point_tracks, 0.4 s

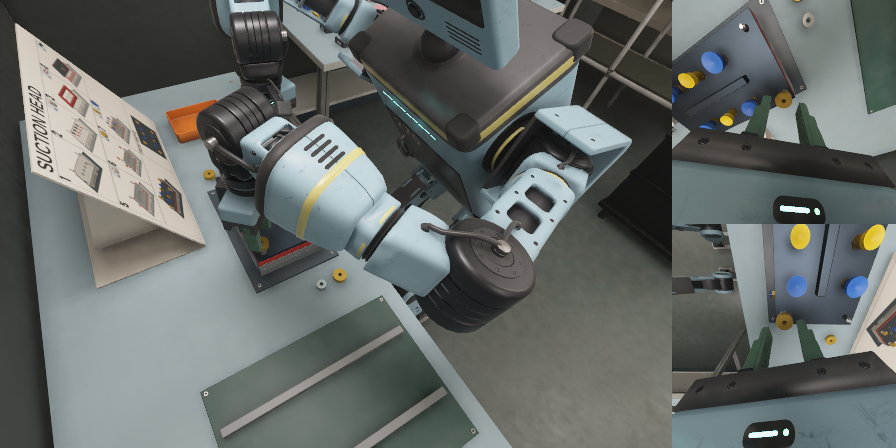R -134 -158 712, -6 60 80, -72 53 -45, 36. L -124 15 581, -5 62 79, -19 77 -61, 36. Base. Camera 589, 6 -61 -79
0: (261.3, 88.5, 0.616)
1: (278.5, 137.1, 0.725)
2: (255.9, 149.1, 0.699)
10: (248.2, 179.4, 0.487)
11: (252.8, 246.1, 0.564)
12: (263.7, 219.1, 0.598)
base: (0.000, 0.000, 0.000)

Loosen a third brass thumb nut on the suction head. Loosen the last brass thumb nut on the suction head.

0: (261.9, 94.9, 0.625)
1: (279.7, 142.8, 0.732)
2: (255.7, 153.3, 0.709)
10: (249.1, 184.7, 0.496)
11: (252.2, 249.3, 0.574)
12: (265.4, 223.0, 0.607)
